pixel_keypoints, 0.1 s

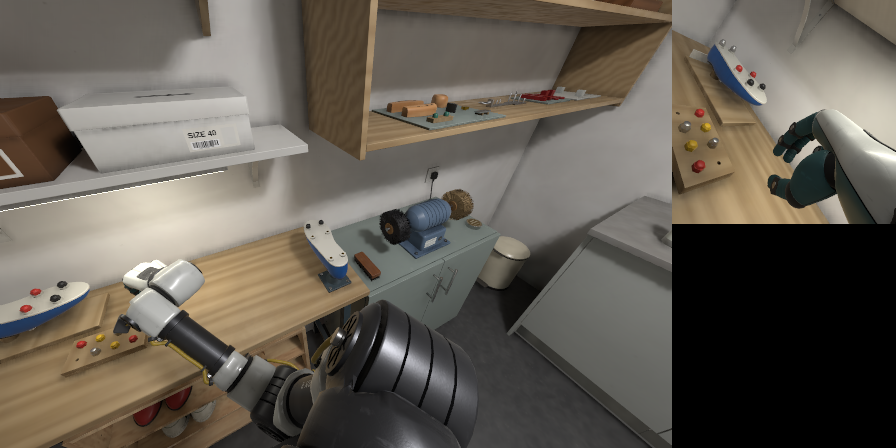R -482 182 605, -38 59 71, -83 -56 2, 22, tips 15 28 124, 24 65 126, 6 65 125, -10 40 66, -22 39 60. Base. Camera 1535, 1 -80 -60

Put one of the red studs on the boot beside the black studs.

R289586512311626503301615508t500500500m500501500r500500500l501500499 B500500500
